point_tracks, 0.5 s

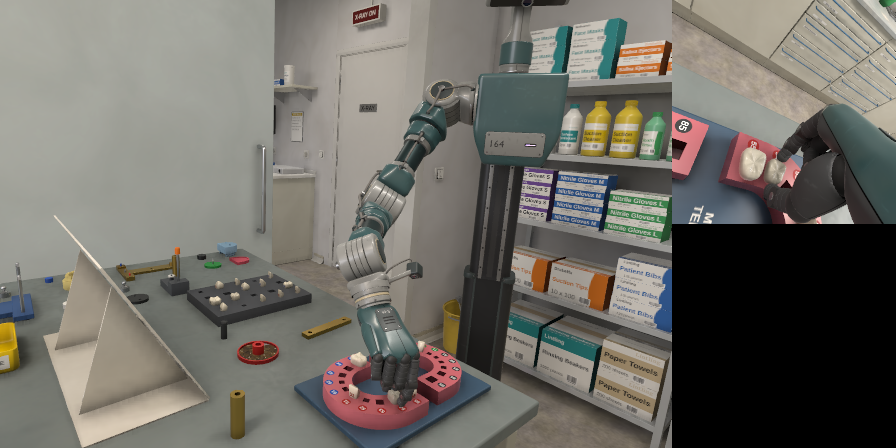R 94 269 686, -4 98 20, 43 20 -88, 15, tips 15 25 124, 16 66 125, 6 45 62, -10 43 56, -22 42 51. Base. Camera 459, 4 -98 -21
0: (399.1, 320.8, 0.662)
1: (387.5, 384.7, 0.701)
2: (399.7, 396.6, 0.670)
3: (0.015, 0.025, 0.124)
4: (0.016, 0.066, 0.125)
5: (0.006, 0.045, 0.062)
6: (-0.010, 0.043, 0.056)
7: (-0.022, 0.042, 0.051)
base: (0.000, 0.000, 0.000)

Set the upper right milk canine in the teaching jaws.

0: (379.8, 280.3, 0.687)
1: (369.2, 343.4, 0.729)
2: (380.8, 354.5, 0.694)
3: (0.015, 0.023, 0.124)
4: (0.015, 0.071, 0.125)
5: (0.006, 0.043, 0.073)
6: (-0.010, 0.041, 0.062)
7: (-0.021, 0.040, 0.057)
